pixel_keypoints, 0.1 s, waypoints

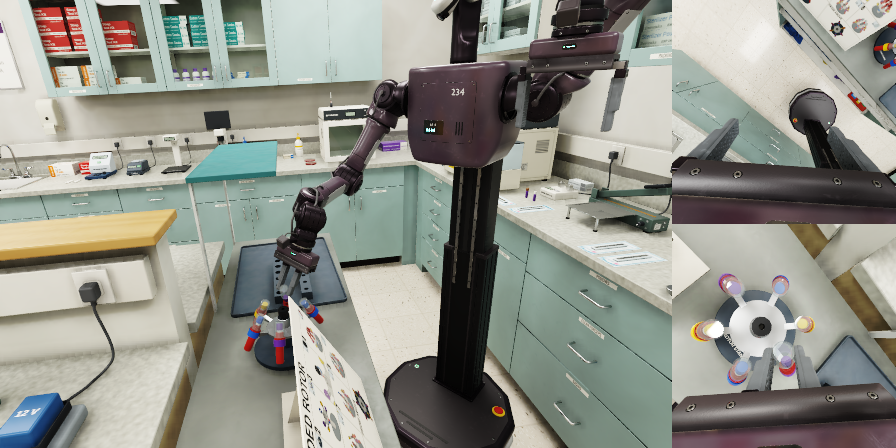R -139 176 1000, -35 92 19, -84 -40 37, 24. L 357 -163 579, 5 93 37, -72 -22 66, 110. Base. Camera 684, -5 -93 -36

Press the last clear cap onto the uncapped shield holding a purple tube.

R463535502454599503443589500 L736220501679344501771348501 B500500500
